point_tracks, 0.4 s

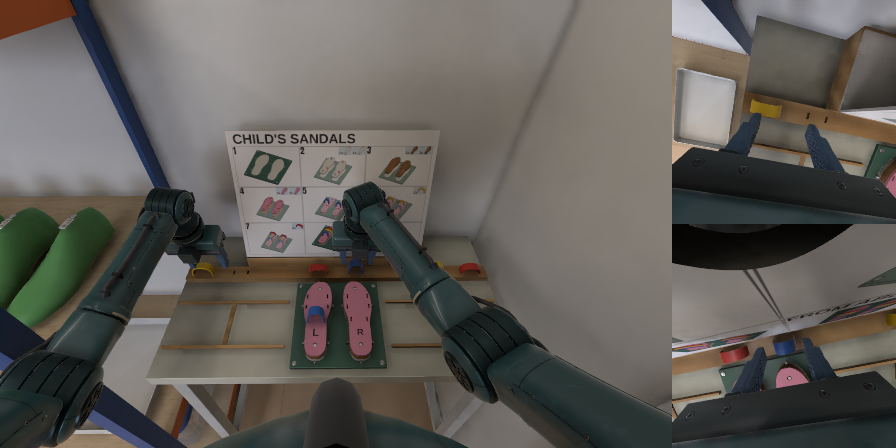R 48 81 732, 0 58 82, 100 0 0, 51. L -291 88 719, 0 58 82, 100 0 1, 62. Base. Head 0 43. Camera 625, 0 -73 -68
0: (359.1, 228.7, 0.634)
1: (340.6, 257.5, 0.732)
2: (370.8, 257.5, 0.732)
10: (188.3, 232.7, 0.621)
11: (226.0, 261.4, 0.719)
12: (190.0, 261.5, 0.719)
base: (0.000, 0.000, 0.000)
head: (0.001, 0.751)

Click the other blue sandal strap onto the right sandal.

0: (359.1, 228.7, 0.634)
1: (340.7, 257.6, 0.732)
2: (370.9, 257.6, 0.732)
10: (177.2, 231.6, 0.638)
11: (215.4, 259.7, 0.737)
12: (180.3, 259.7, 0.736)
head: (0.000, 0.751)
